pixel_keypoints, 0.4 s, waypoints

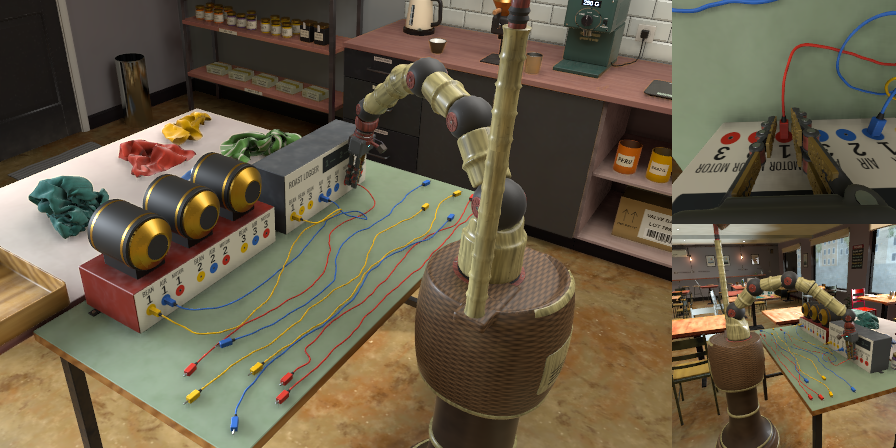R 65 -158 2342, -16 80 58, -55 42 -72, 24. Base. Camera 1135, 1 -86 -51

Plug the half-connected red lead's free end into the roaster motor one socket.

R525385495 B500500500
